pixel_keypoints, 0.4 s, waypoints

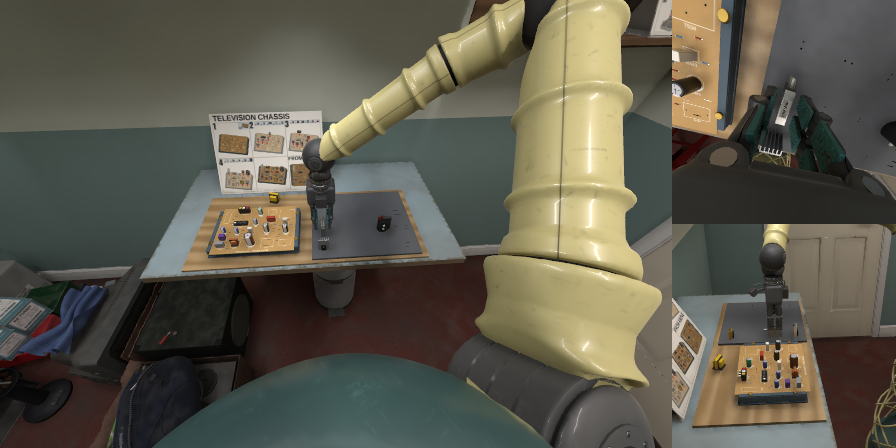R -45 -12 786, -1 70 71, 100 -5 6, 28. Camera 628, 0 -70 -72

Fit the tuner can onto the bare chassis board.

R484460529478502526493501526
